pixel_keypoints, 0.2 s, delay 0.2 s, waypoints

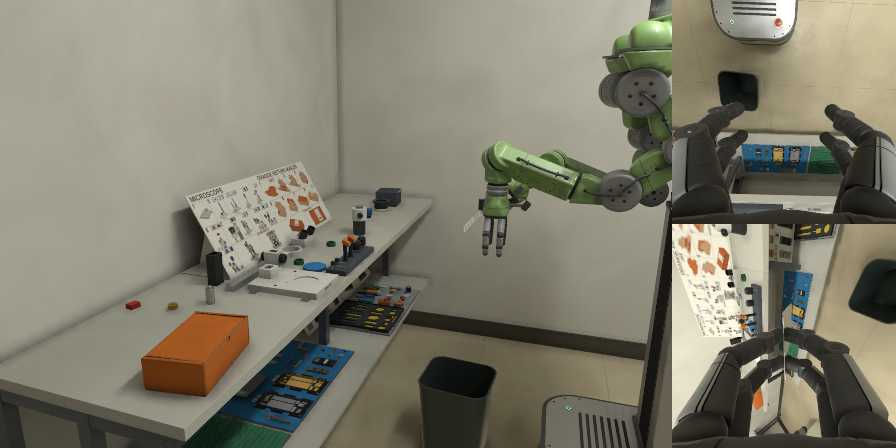R 506 -51 1777, -75 57 32, 62 78 6, 0, tips 19 -5 145, 18 5 145, -18 5 145, -18 -5 145. L 453 63 1514, 2 97 25, -37 24 -90, 90, tips 18 53 147, 18 -53 146, -18 -53 147, -18 53 146. Base. Camera 596, -2 -97 -25

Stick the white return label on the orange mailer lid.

R679444500646472501650479501t500522487i500473483m500473483r500532478 L658470501654539498658522503t500500500i500500500m500500500r500500500 B497510500
